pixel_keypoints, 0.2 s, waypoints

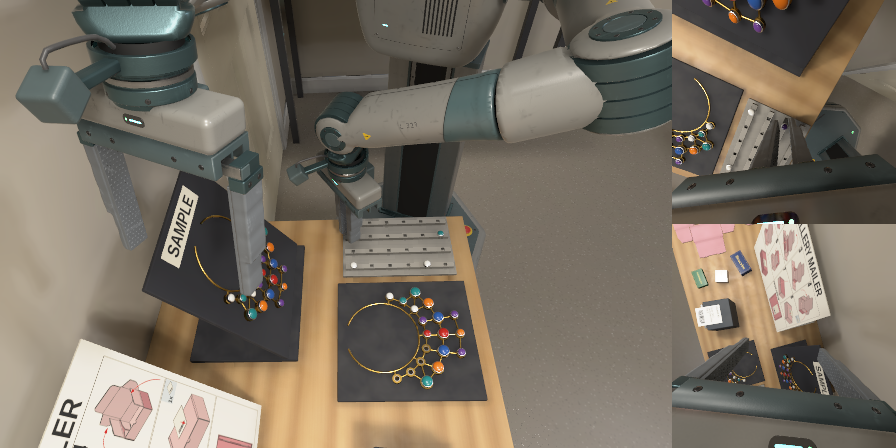R -143 30 423, -5 78 63, -92 -29 28, 128. L 26 13 833, 5 61 79, -55 -64 54, 17. Base. Camera 697, -5 -61 -79

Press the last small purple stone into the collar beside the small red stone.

R330382500 L511447501507500501518519500 B500500500
